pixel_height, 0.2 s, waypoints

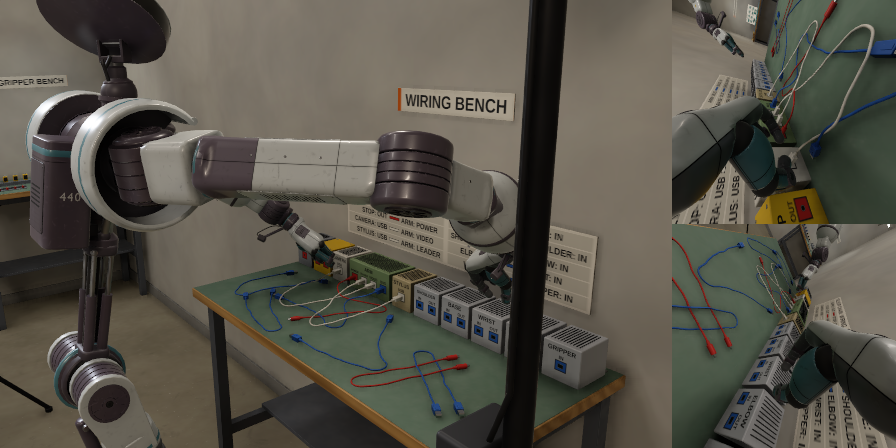R 370 557 1359, 40 86 32, -62 0 79, 14, tips 21 34 153, 23 83 155, 8 54 93. L -40 666 1913, 53 78 34, -58 4 81, 13, tips 25 -35 133, 27 -81 136, 9 -55 83. Base. Camera 739, 0 27 96, 100 2 0

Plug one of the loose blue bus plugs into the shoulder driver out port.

R436289142512463490501t500500500i500500500m500500500 L291236134494490509502t500501500i499498500m500500509 B499499500
